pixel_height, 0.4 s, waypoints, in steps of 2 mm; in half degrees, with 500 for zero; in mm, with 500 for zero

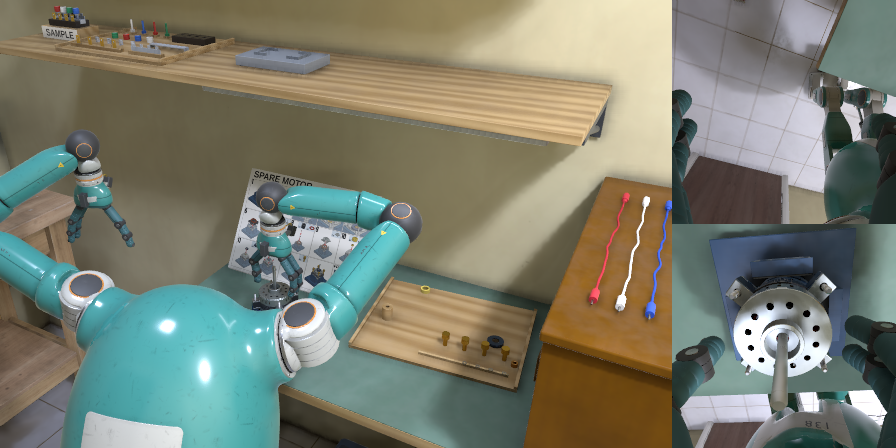R -150 834 1287, -1 100 2, 87 2 -49, 88, tips 0 -53 145, 12 52 147, -12 52 146. L -565 720 1312, 0 100 0, 98 0 -22, 126, tips 0 75 145, 12 -74 147, -12 -74 147. Camera 1815, 0 46 89, 100 0 0

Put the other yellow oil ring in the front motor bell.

R273263519500500500501t500499500i500500500m500500500 L100237547
